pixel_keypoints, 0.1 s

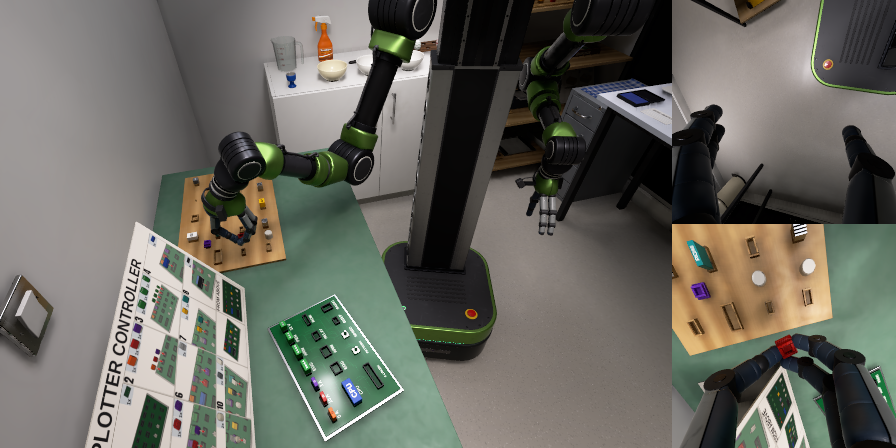R -230 33 909, 11 69 71, 99 -13 -3, 2, tips 0 -10 143, 12 16 147, -12 2 143. L 603 -11 1139, -1 93 38, 15 -37 92, 126, tips 0 75 145, 12 -74 147, -12 -74 147. Base. Camera 1594, -4 -72 -69

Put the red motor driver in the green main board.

R406497434419553441425551441t500524486i500465480m500493497 L708435500 B500500500
